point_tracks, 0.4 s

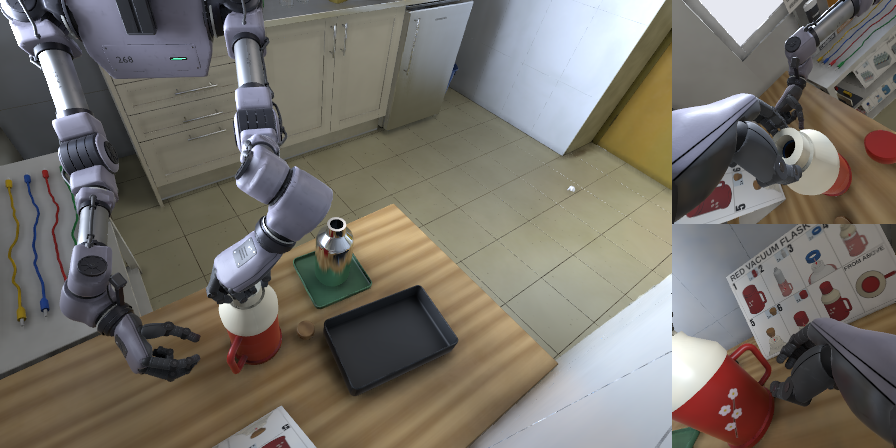R -279 242 688, 86 19 47, 19 74 -65, 28, tips 15 26 124, 22 68 126, 5 68 125, -11 40 66, -27 38 59. L -162 113 632, -6 67 74, 92 -25 31, 49, tips 15 -14 125, 23 -79 125, 5 -78 125, -12 -43 56, -28 -40 51. Base. Camera 776, 7 -67 -74
0: (120.0, 346.3, 0.631)
1: (191.9, 336.2, 0.703)
2: (190.2, 360.0, 0.672)
3: (0.015, 0.026, 0.124)
4: (0.022, 0.068, 0.126)
5: (0.005, 0.068, 0.125)
6: (-0.011, 0.040, 0.066)
7: (-0.027, 0.038, 0.059)
10: (233.8, 244.0, 0.543)
11: (262.9, 280.5, 0.642)
12: (224.1, 292.4, 0.621)
13: (0.015, -0.014, 0.125)
14: (0.023, -0.079, 0.125)
15: (0.005, -0.078, 0.125)
16: (-0.012, -0.043, 0.056)
17: (-0.028, -0.040, 0.051)
base: (0.000, 0.000, 0.000)

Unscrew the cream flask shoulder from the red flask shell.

0: (119.9, 346.2, 0.631)
1: (191.7, 336.0, 0.703)
2: (190.1, 359.8, 0.672)
3: (0.015, 0.025, 0.124)
4: (0.022, 0.069, 0.126)
6: (-0.012, 0.040, 0.066)
7: (-0.027, 0.038, 0.058)
10: (234.4, 243.4, 0.544)
11: (260.0, 284.9, 0.636)
12: (227.7, 286.4, 0.630)
13: (0.016, -0.014, 0.124)
14: (0.023, -0.080, 0.125)
15: (0.005, -0.079, 0.125)
17: (-0.027, -0.040, 0.051)
